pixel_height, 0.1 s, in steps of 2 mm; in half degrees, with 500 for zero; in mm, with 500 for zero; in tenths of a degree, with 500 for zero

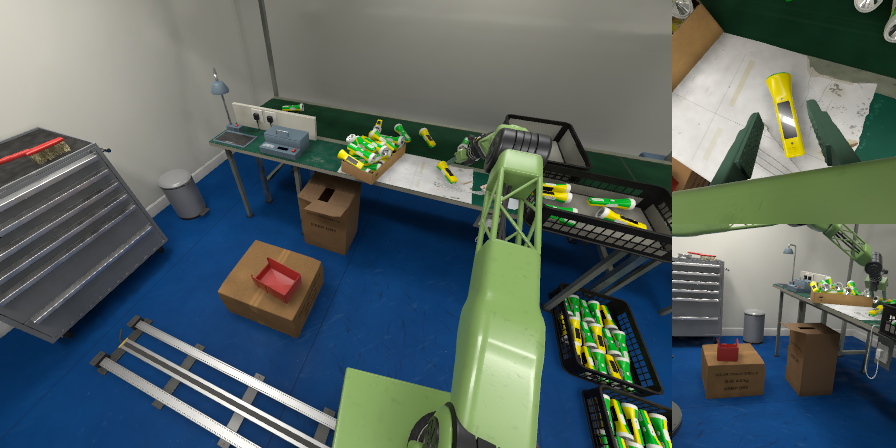R 618 747 1150, -14 76 64, 97 0 22, 57. Base. Camera 1597, 0 73 69, 100 0 0

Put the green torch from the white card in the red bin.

R452162420500500500501 B500500500
